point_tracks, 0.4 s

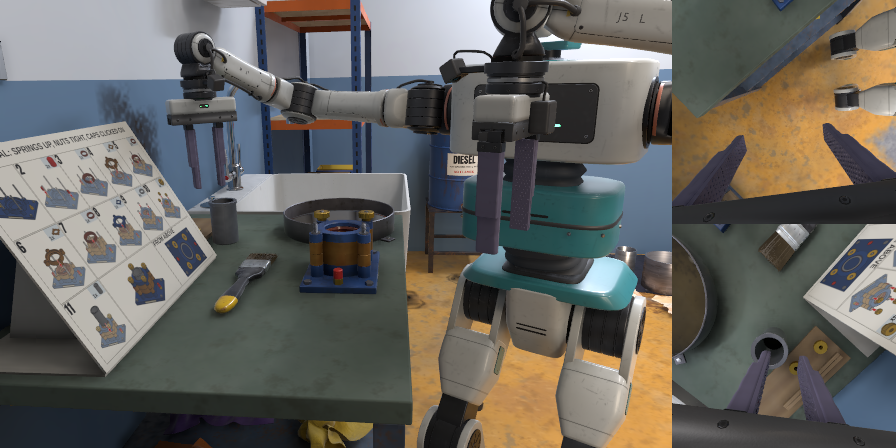R -261 -89 1067, 4 96 27, -88 16 -44, 38. L 210 8 646, 2 96 27, 60 -23 77, 106. Base. Camera 331, -2 -96 -27
0: (201.9, 120.9, 1.035)
1: (222.2, 178.3, 1.080)
2: (194.3, 181.8, 1.054)
10: (510.4, 132.7, 0.613)
11: (520.0, 218.5, 0.694)
12: (484.8, 242.9, 0.597)
base: (0.000, 0.000, 0.000)

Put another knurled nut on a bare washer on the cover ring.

0: (184.1, 147.2, 1.077)
1: (204.7, 201.5, 1.122)
2: (175.2, 205.0, 1.098)
